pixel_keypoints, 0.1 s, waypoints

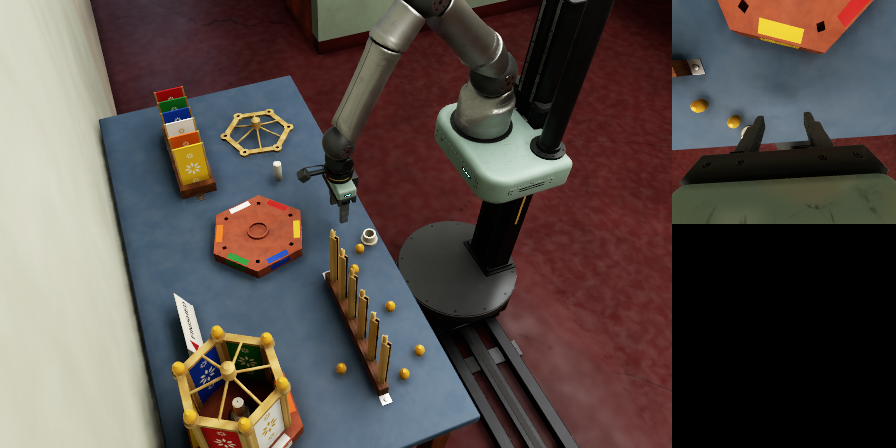R 7 -38 1517, 0 65 76, -36 -71 60, 56. Camera 1202, 0 -64 -76

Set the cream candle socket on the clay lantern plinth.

R507429496512495496502464496
